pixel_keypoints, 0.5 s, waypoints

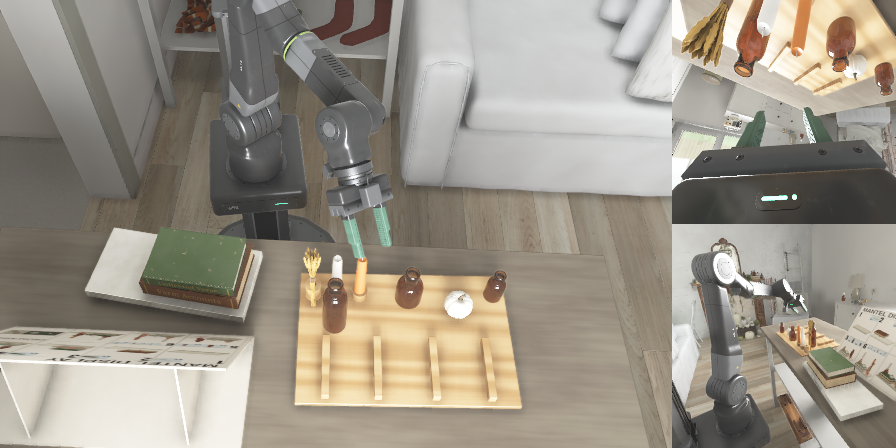R 66 39 1153, 25 95 19, 80 -31 52, 54. Base. Camera 1204, 2 -58 -81

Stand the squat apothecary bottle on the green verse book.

R562480555558568592587542580
